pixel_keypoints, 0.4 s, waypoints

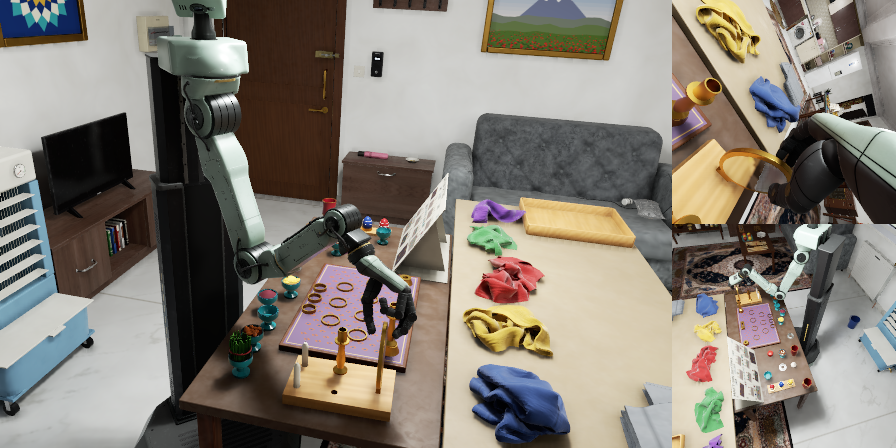R 109 236 1182, -13 99 -9, 98 11 -15, 37, tips 19 28 149, 31 84 150, 8 84 150, -14 48 79. Base. Camera 1642, 5 -92 -39

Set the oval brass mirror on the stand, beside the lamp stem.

R553575500538653499557656501t500507500i500491500m500491500r500500500 B500500500
